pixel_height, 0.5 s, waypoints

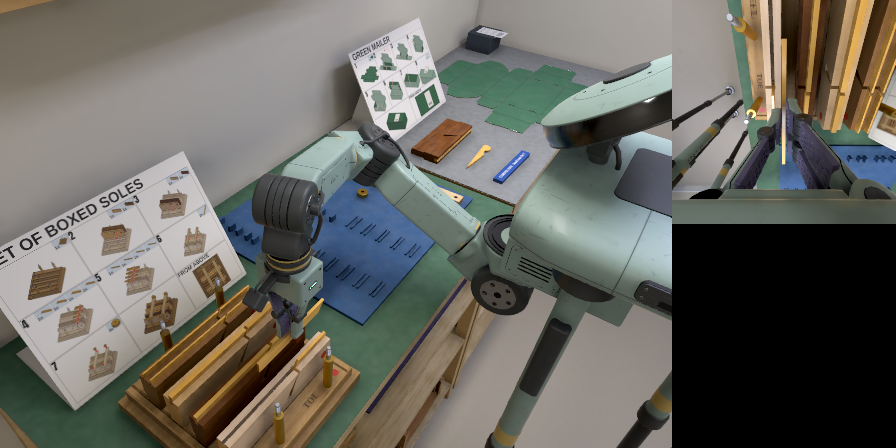R -49 645 522, 1 100 1, -81 0 59, 4. Base. Camera 831, 2 64 77, 100 -3 0

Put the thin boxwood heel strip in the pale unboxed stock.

R260380163499500501496 B499500500
